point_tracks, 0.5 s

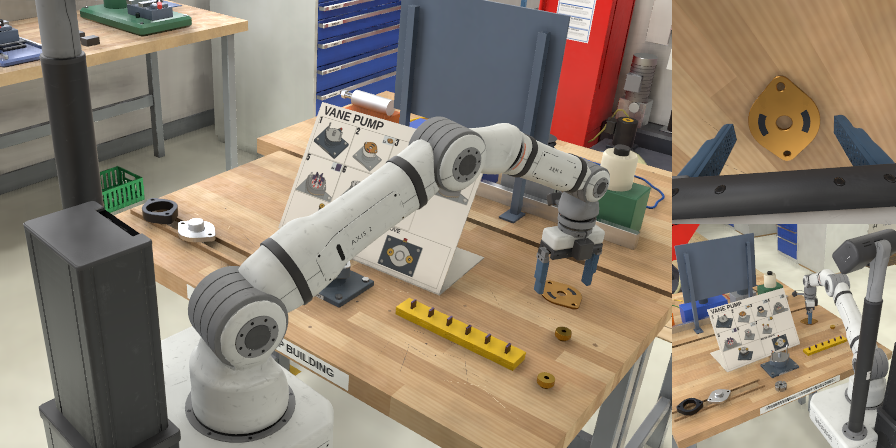R 452 116 1510, -4 88 47, 94 -12 31, 100. Base. Camera 1675, 3 -88 -47
0: (573.5, 228.4, 1.453)
1: (536.4, 286.0, 1.491)
2: (587.8, 277.1, 1.528)
base: (0.000, 0.000, 0.000)

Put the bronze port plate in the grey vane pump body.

0: (572.3, 233.9, 1.459)
1: (535.5, 291.2, 1.497)
2: (586.8, 281.9, 1.534)
